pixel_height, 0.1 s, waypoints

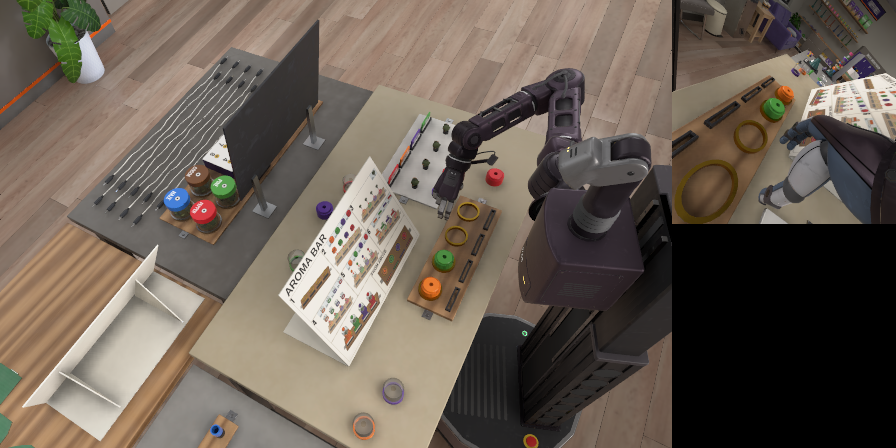R 220 1121 776, 0 100 0, -49 0 -87, 60, tips 12 3 105, 20 75 105, 5 76 105, -8 34 55, -18 33 50. Base. Camera 1201, -7 83 55, 100 8 0

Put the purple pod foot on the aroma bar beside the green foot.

R445203079500500501499t500500500i500500500m500500500r500500499l500500500 B500500500
